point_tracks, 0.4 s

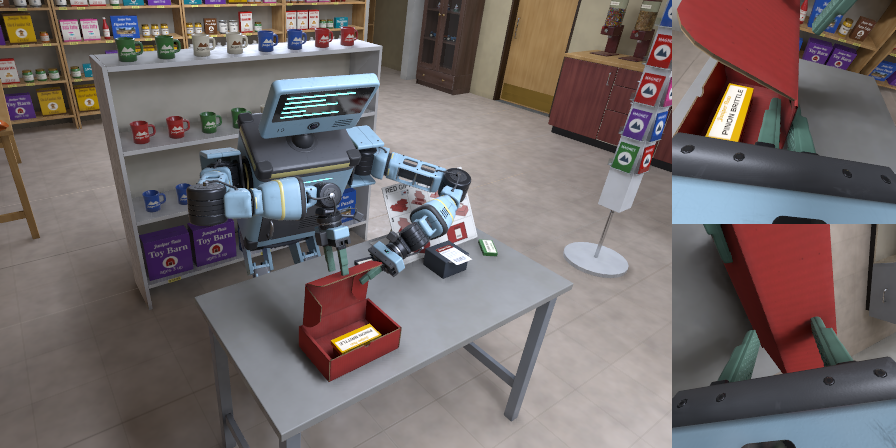R 5 124 1331, 16 97 17, 50 7 -86, 61. L 76 160 1420, -78 58 -24, -54 -44 72, 10. Base. Camera 1014, 4 -87 -49
0: (329.7, 225.8, 1.311)
1: (329.6, 265.7, 1.366)
2: (344.4, 270.1, 1.296)
10: (391.1, 253.0, 1.448)
11: (357.7, 274.6, 1.431)
12: (363.5, 279.7, 1.409)
base: (0.000, 0.000, 0.000)

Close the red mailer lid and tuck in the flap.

0: (334.5, 236.6, 1.298)
1: (329.1, 270.9, 1.372)
2: (343.9, 281.5, 1.310)
10: (390.7, 252.6, 1.449)
11: (357.9, 274.7, 1.429)
12: (361.7, 278.1, 1.414)
